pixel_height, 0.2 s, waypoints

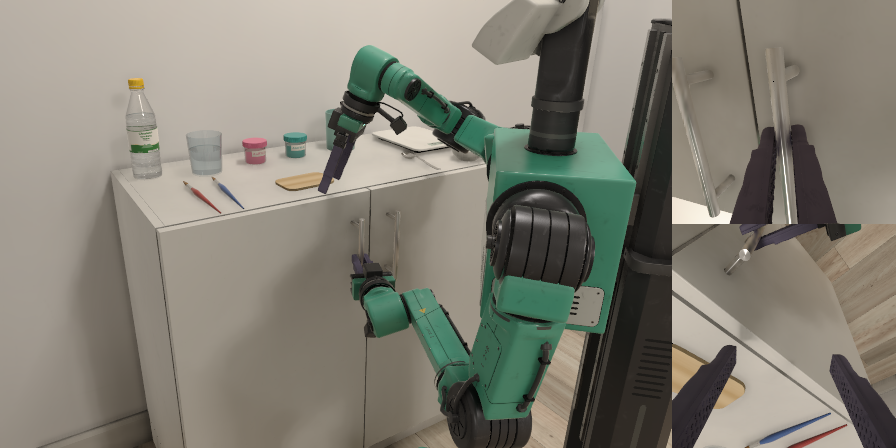R -9 342 1055, -34 94 10, -29 -1 -96, 80. L 54 534 1091, -16 0 99, -99 0 -16, 12. Camera 742, 0 38 92, 100 0 0

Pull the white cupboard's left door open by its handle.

R328179401501500501486 L363261209500500500488
